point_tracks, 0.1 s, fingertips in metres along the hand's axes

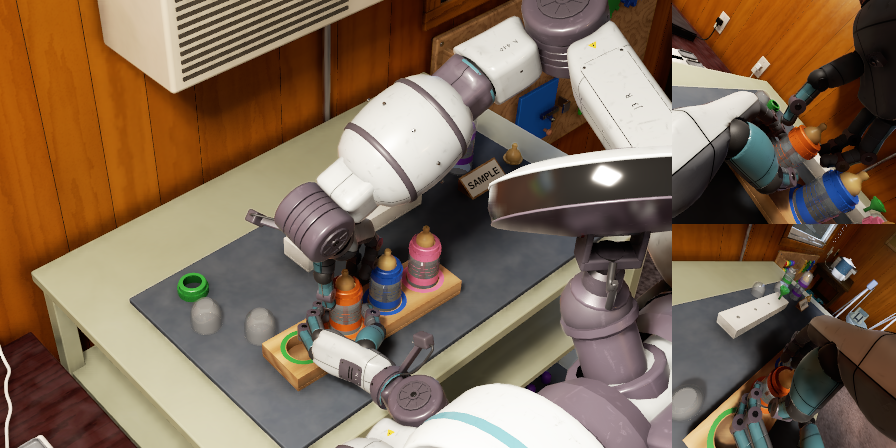R 11 91 1633, -1 75 66, 51 -57 65, 64, tips 21 16 153, 30 100 155, 6 101 155. L 13 140 1662, 4 -47 88, 100 3 -3, 45, tips 22 -24 153, 30 -89 155, 6 -89 154. Base. Camera 1269, 1 -76 -66
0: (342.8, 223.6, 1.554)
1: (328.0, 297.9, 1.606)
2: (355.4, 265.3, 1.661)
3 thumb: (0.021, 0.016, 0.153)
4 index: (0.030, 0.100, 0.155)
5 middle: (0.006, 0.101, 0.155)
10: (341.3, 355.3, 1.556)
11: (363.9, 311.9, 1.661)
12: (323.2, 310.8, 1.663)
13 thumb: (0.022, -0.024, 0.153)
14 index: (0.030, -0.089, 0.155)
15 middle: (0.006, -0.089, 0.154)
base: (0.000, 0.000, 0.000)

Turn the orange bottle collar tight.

0: (343.6, 221.5, 1.551)
1: (339.9, 298.9, 1.598)
2: (344.0, 261.6, 1.661)
4 index: (0.030, 0.099, 0.155)
5 middle: (0.006, 0.100, 0.155)
10: (341.7, 355.2, 1.556)
11: (359.6, 311.7, 1.661)
12: (328.2, 310.9, 1.662)
13 thumb: (0.026, -0.057, 0.145)
14 index: (0.029, -0.067, 0.149)
15 middle: (0.006, -0.077, 0.151)
